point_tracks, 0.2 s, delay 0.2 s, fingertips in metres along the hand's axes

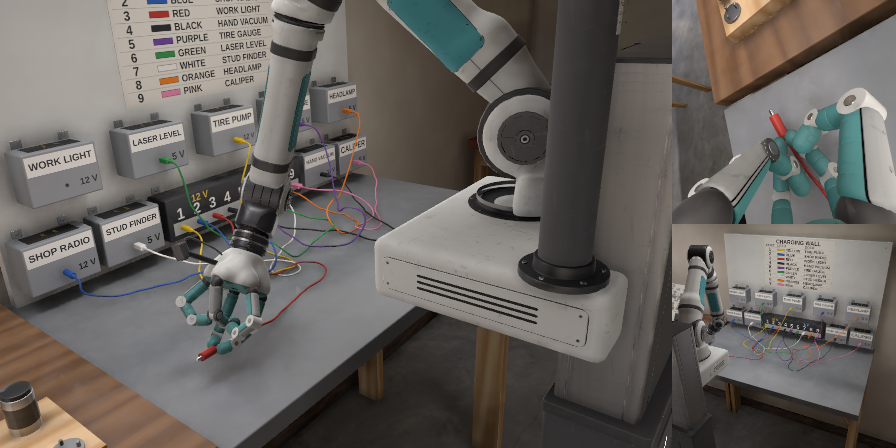R -183 184 864, -28 93 -23, 42 33 84, 15, tips 0 28 100, 25 -8 108, 8 3 141, -9 4 143, -25 -8 109. Base. Camera 526, -5 -93 -36
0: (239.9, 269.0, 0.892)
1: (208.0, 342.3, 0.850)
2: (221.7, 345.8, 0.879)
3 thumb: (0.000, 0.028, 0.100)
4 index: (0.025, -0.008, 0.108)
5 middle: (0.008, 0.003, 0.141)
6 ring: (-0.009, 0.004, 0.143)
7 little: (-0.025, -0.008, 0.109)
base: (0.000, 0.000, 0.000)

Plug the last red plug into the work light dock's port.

0: (239.8, 269.1, 0.892)
1: (210.7, 343.1, 0.856)
2: (218.9, 345.2, 0.873)
5 middle: (0.002, 0.005, 0.140)
6 ring: (-0.002, 0.005, 0.141)
